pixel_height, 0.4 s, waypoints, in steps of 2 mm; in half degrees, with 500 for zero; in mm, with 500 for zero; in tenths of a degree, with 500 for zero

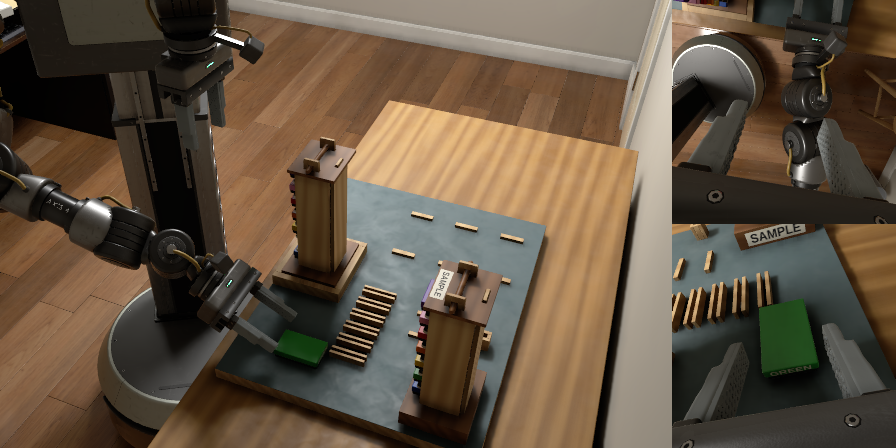R -93 871 779, 81 47 -34, -38 0 -92, 60. L -188 554 874, 1 100 0, -45 0 -89, 57. Base. Camera 1756, 0 64 77, 100 0 0

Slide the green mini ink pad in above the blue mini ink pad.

R278337430500500501500 L204128601 B500500500
